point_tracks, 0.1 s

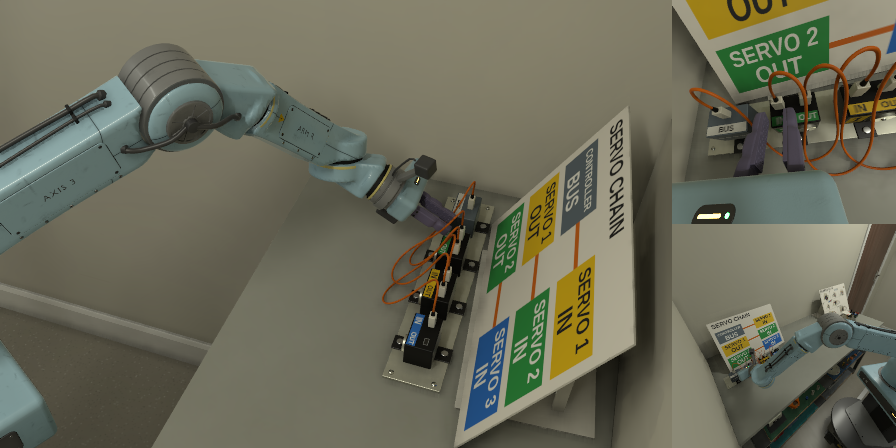R 162 1 1142, 83 55 11, -33 64 -69, 18. Camera 855, -1 -73 -69
0: (376.8, 179.9, 1.129)
1: (444.6, 215.9, 1.155)
2: (438.8, 231.9, 1.129)

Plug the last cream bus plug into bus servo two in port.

0: (354.9, 163.5, 1.123)
1: (424.2, 198.6, 1.152)
2: (416.7, 217.2, 1.121)
